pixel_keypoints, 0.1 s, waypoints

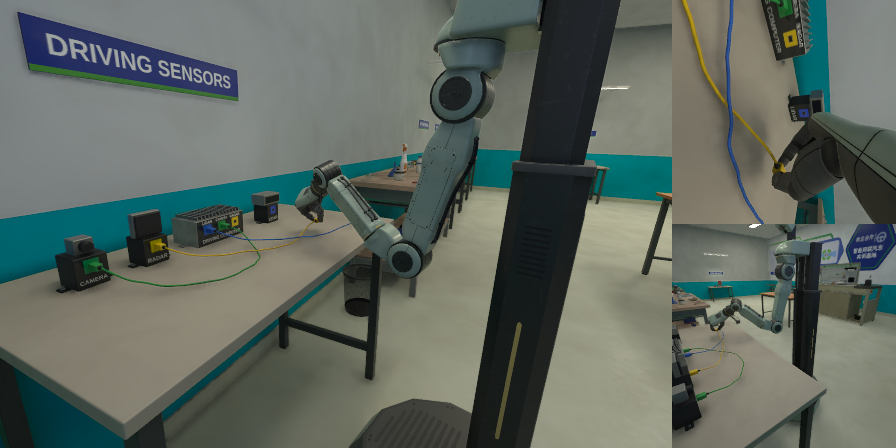R -72 -22 1199, 30 57 76, -88 -15 46, 2, tips 20 43 149, 22 73 151, 8 54 75, -13 51 68. Base. Camera 351, 3 -96 -26

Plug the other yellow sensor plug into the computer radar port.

R462454472469485484466485477t503522492i504477492m500500501r500501500 B500500500
